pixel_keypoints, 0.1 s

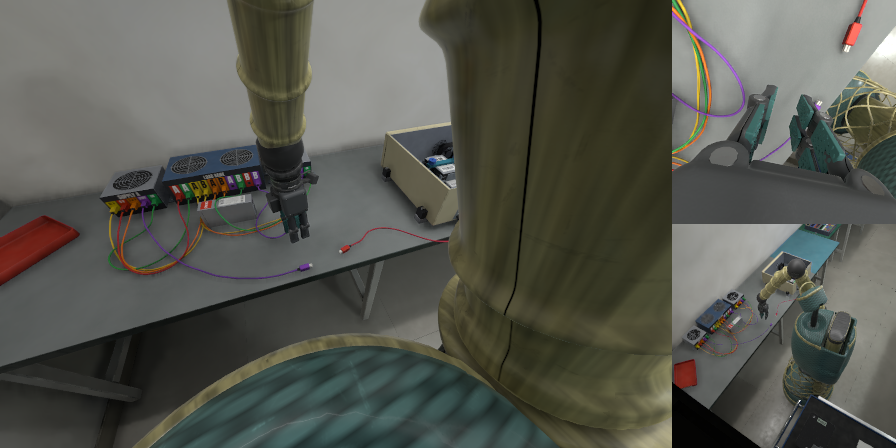R -105 14 590, 0 69 72, 51 62 -59, 29. Base. Head -27 46. Camera 527, 0 -69 -72

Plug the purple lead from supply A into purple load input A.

R452482458456524465461545460 B500500500 E501500
